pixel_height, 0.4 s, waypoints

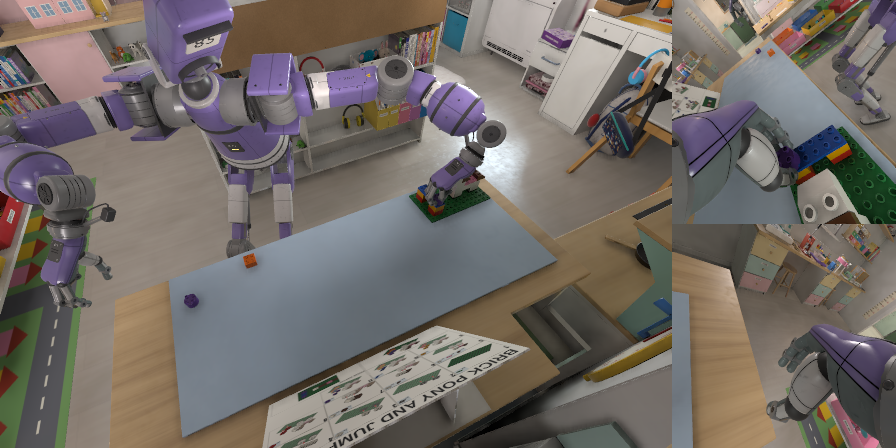R -569 592 330, 0 100 0, -34 0 -94, 51, tips 14 14 124, 23 80 126, 7 80 125, -10 40 66. L 268 677 649, 0 100 0, 91 0 41, 24, tips 15 -25 124, 24 -65 125, 5 -65 124, -10 -43 56. Base. Camera 753, -4 77 64, 100 5 0

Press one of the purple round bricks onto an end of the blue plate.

R094287162501501500501t500499500m500500500r500500500 L438193093500500501506t500504500i500497500m500497500r500500500 B500500500
